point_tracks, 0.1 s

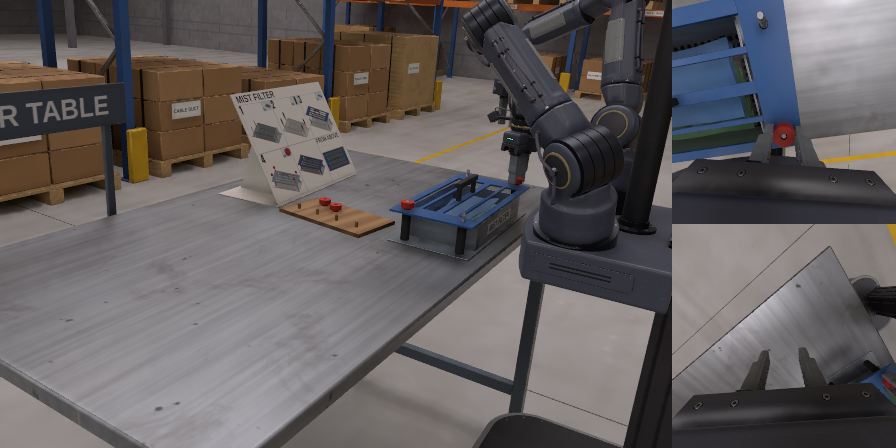R 497 -297 1834, -5 94 33, 39 32 -86, 39. L 458 -116 1603, -5 94 33, 73 -19 65, 27. Base. Camera 491, 5 -94 -33
0: (511.9, 78.5, 1.795)
1: (499.9, 118.8, 1.860)
2: (512.6, 122.5, 1.809)
10: (522.9, 130.2, 1.563)
11: (520.7, 175.8, 1.618)
12: (510.5, 178.4, 1.587)
base: (0.000, 0.000, 0.000)

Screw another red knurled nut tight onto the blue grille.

0: (511.9, 78.5, 1.794)
1: (499.9, 118.8, 1.859)
2: (512.6, 122.5, 1.809)
10: (523.1, 130.9, 1.563)
11: (522.4, 177.4, 1.611)
12: (509.3, 178.3, 1.594)
